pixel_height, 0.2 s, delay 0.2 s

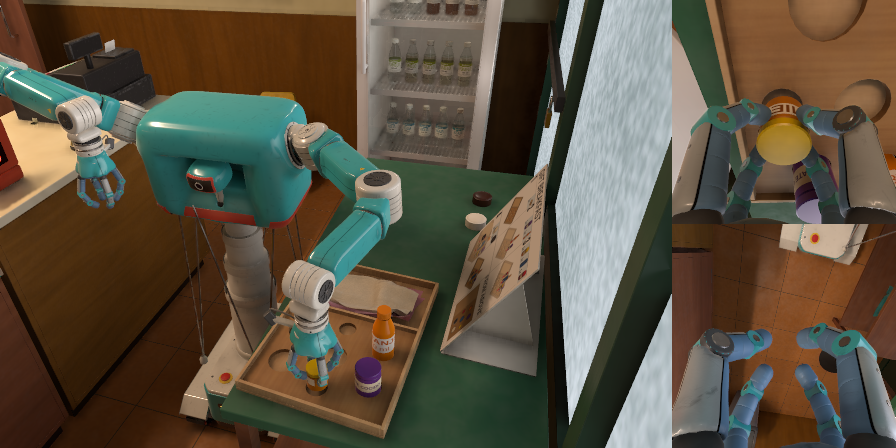R -569 621 1066, -1 100 0, 66 1 -76, 32, tips 0 -22 123, 23 0 123, 0 23 123, -23 0 123. L -61 777 671, 1 100 1, -36 0 93, 34, tips 0 22 123, 23 0 123, 0 -25 124, -25 0 123. Base. Camera 841, -2 55 83, 100 3 0

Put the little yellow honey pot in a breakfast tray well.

R105199220500500500501i500500501m500500500r499500500 L314372056500500500485t500485494i482500492m497523490r521500491 B500500500
